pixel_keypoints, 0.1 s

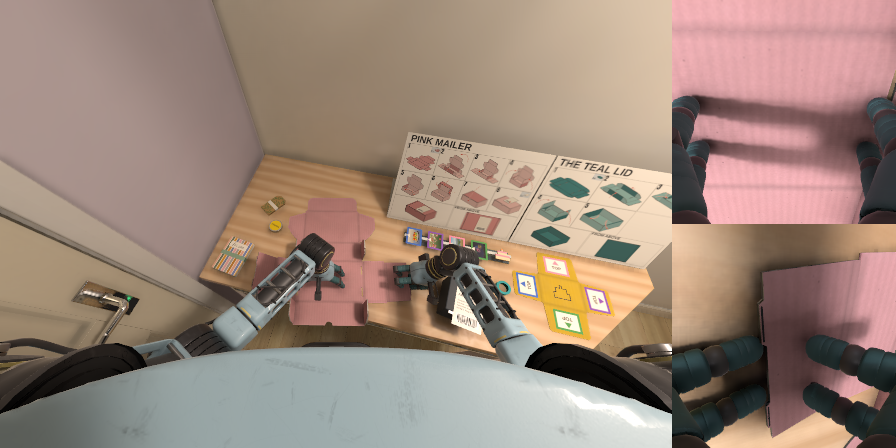R 213 186 786, -42 45 79, -91 -22 -36, 24, tips 18 -20 109, 19 20 109, -19 20 109, -19 -20 109. L -47 176 777, 0 50 87, -100 -1 0, 112, tips 19 65 131, 19 -67 131, -19 -67 131, -19 66 131. Base. Head 0 60. Camera 775, 0 -50 -87

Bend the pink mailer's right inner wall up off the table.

R589567493569585496556583492t500500500i500500500m500500500r500499500 L482563510466583508503583508t500496501i500506502m500505502r500493502 B500500500
